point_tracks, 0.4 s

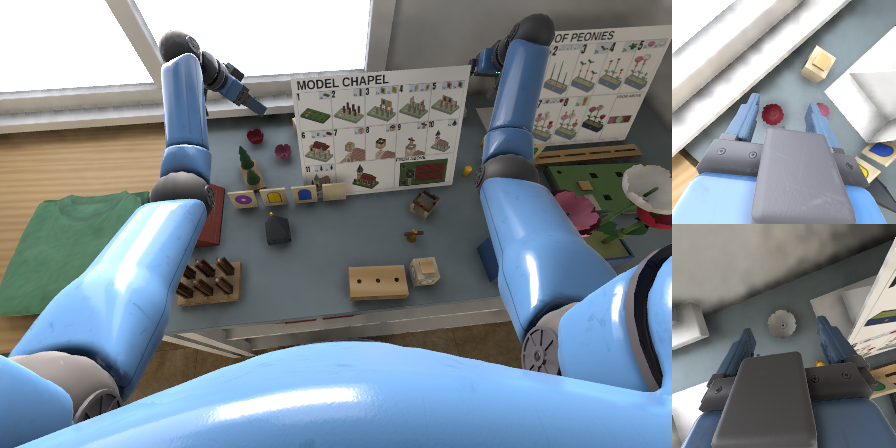R 402 -405 793, 5 -13 99, 100 8 -4, 89. L -230 -332 785, 38 8 92, 71 61 -35, 67. Base. Camera 664, 0 -49 -87
0: (502.8, 58.1, 0.674)
1: (459.9, 76.1, 0.795)
2: (499.8, 78.2, 0.791)
10: (218.2, 78.7, 0.674)
11: (261.2, 109.9, 0.770)
12: (241.9, 95.1, 0.800)
base: (0.000, 0.000, 0.000)

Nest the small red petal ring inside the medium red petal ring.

0: (496.8, 69.9, 0.699)
1: (456.1, 85.6, 0.820)
2: (494.7, 87.7, 0.816)
10: (222.5, 89.9, 0.700)
11: (263.6, 118.7, 0.796)
12: (244.8, 104.1, 0.826)
